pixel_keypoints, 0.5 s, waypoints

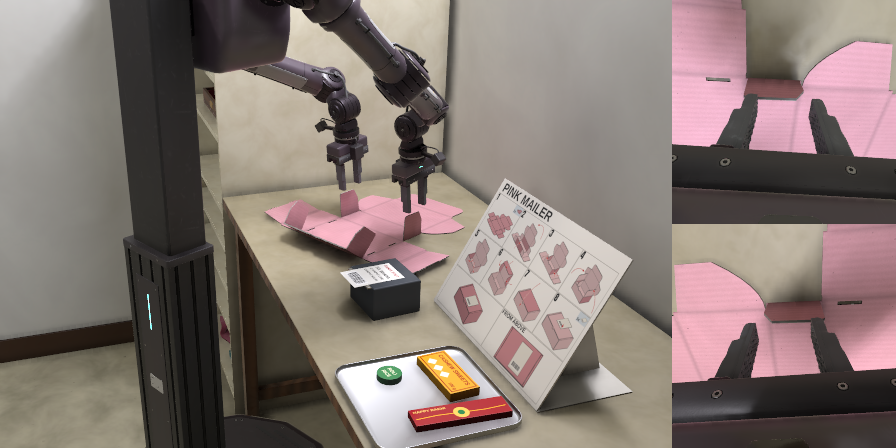R 196 -50 2030, 7 89 45, -70 36 -61, 48. L 38 -112 2178, 8 89 45, 71 -37 61, 47. Base. Camera 827, 0 -92 -38

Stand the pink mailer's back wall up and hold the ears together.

R575413501585472501567486501 L508384501 B500500500
